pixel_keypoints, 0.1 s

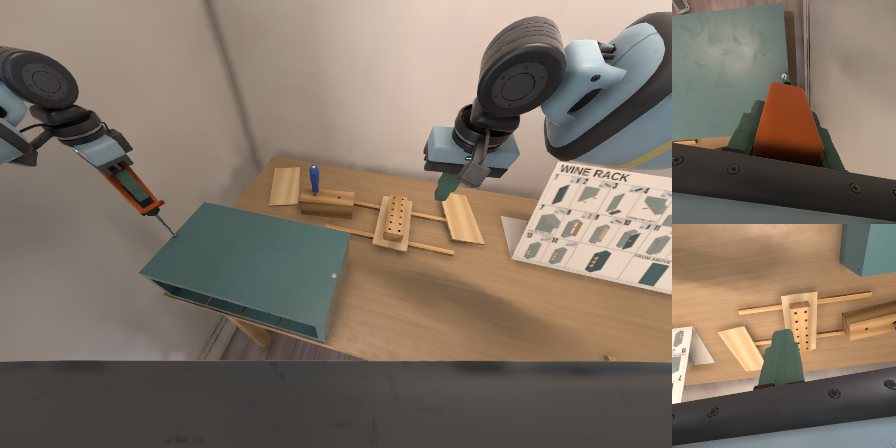R 196 -57 415, 3 51 86, -99 -13 11, 0. L -431 -73 478, 0 64 76, -83 -42 36, 42. Base. Head 0 50. Camera 618, 0 -64 -77

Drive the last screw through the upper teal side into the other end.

R636372502609453502598451502 L255375513294445507306459515 B500500500
